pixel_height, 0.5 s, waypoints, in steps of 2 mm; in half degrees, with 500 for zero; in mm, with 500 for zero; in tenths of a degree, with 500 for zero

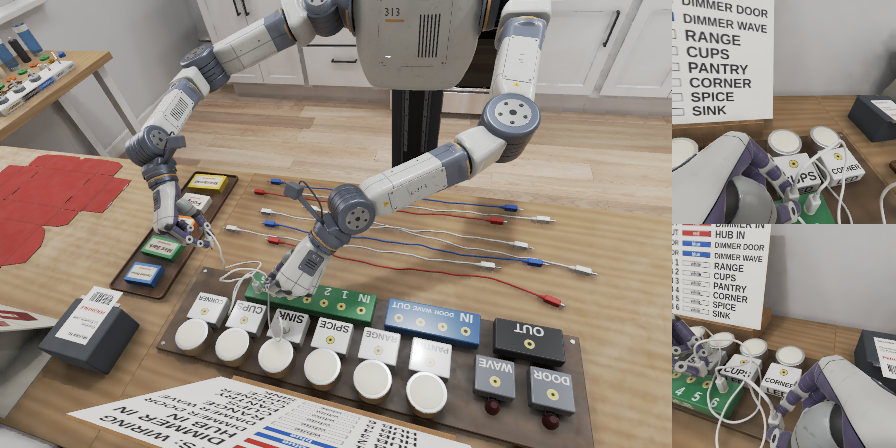R -346 572 479, 55 82 -16, -27 0 -96, 2, tips 15 33 124, 16 57 126, 7 45 63, -10 43 56, -22 42 51. L -198 597 380, -67 71 22, 27 -3 96, 1, tips 15 -35 125, 16 -58 126, 7 -45 63, -10 -43 56, -22 -42 51. Base. Camera 1485, -9 75 65, 99 12 0

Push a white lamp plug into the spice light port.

R204239456500500500498t502508498i501493497m500500500r500500499l500500500 L272283439496501504499t501490497i501509497m500500500r500500500l500500500
